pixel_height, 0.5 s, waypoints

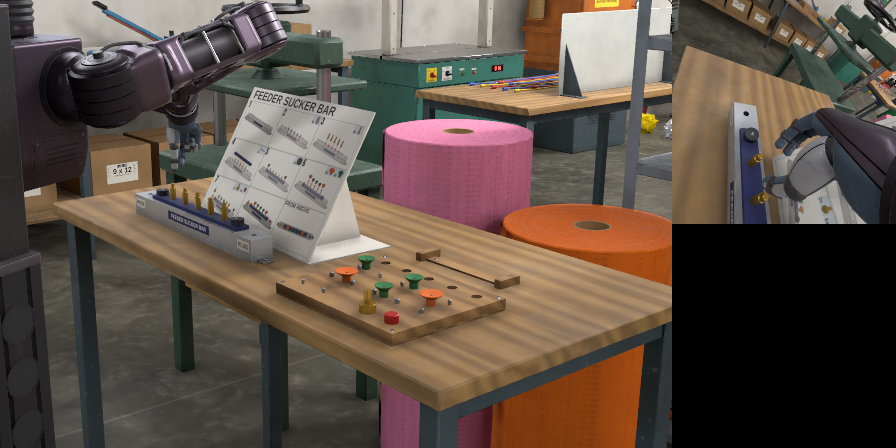R -324 418 1944, -8 100 -1, -1 1 100, 32, tips 13 16 104, 20 61 105, 5 62 105, -8 34 55, -18 33 49. Base. Camera 550, 0 27 96, 100 0 0

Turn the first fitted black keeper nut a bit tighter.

R160176091501478500501t500500500i500500500m500501500r500500500l501500499 B500500500
